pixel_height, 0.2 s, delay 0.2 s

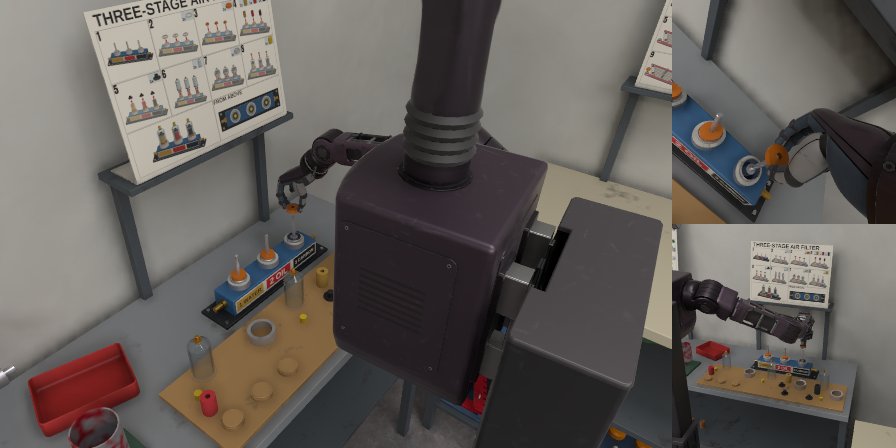R -91 684 1041, 0 100 -1, -85 0 52, 25, tips 12 19 104, 20 56 105, 5 57 105, -9 35 48, -18 35 43. Base. Camera 852, 1 58 82, 100 -2 0

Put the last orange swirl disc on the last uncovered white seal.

R291207161501500500485t502512497i499493499m500494498r500500500l500500500 B500500500
